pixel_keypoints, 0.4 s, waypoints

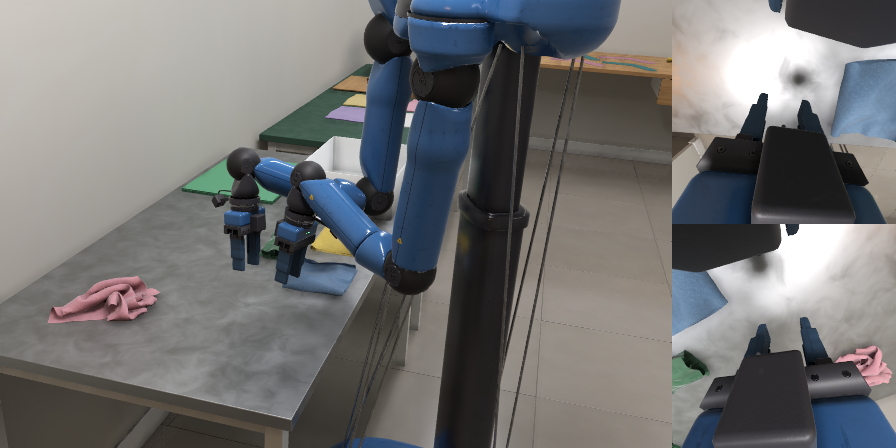R -204 87 1647, 0 97 22, -49 19 -85, 45. L -106 110 1598, -21 92 32, 45 -20 87, 45. Base. Camera 1612, 4 -92 -38

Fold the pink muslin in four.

R374471497383540501366551508 L431486497429553499415566503 B500500500
